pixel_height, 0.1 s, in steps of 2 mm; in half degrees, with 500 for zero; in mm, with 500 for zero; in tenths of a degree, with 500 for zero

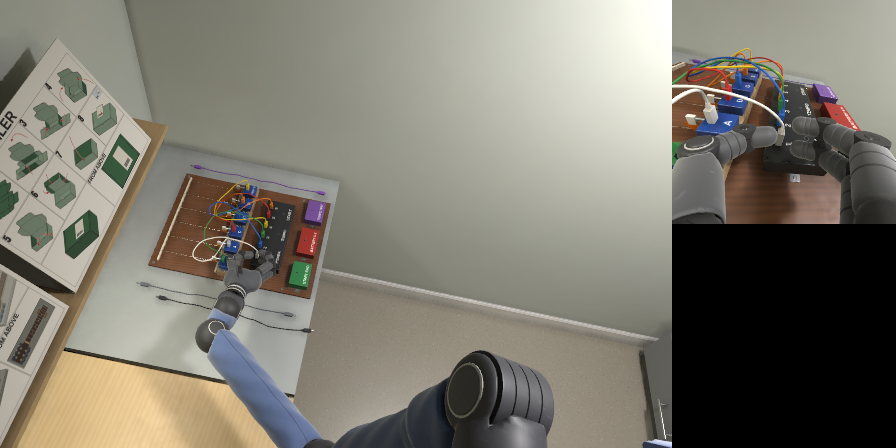R -72 1484 842, 24 37 90, 97 -15 -20, 16, tips 0 -20 159, 15 18 160, -15 18 160. Base. Camera 1557, 10 83 55, 99 -12 0

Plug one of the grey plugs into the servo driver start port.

R255255037500500500501t500499499i500500500m500500500 B500500500
